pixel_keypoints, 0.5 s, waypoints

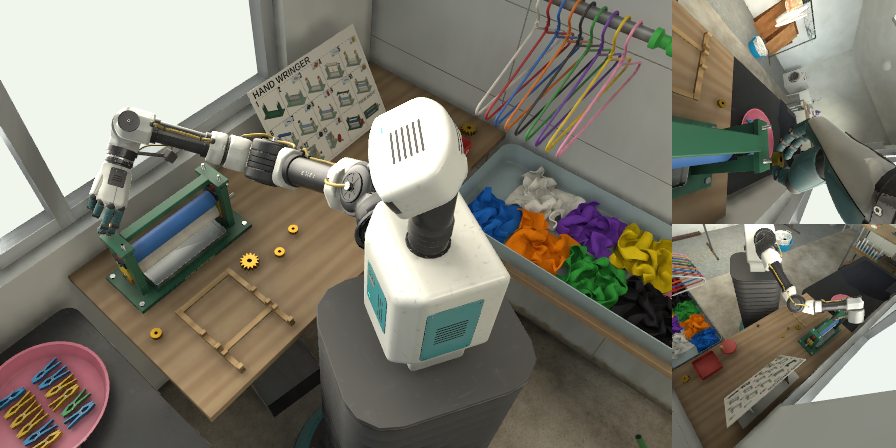R -512 1 1326, -49 73 47, 22 63 -75, 17, tips 16 31 124, 24 65 125, 5 62 124, -10 43 56, -22 42 50. Base. Camera 1255, 0 -62 -78

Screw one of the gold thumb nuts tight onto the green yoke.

R290444508274499503272509512t501520493i498488496m500492496r500500500l500500500 B500500500
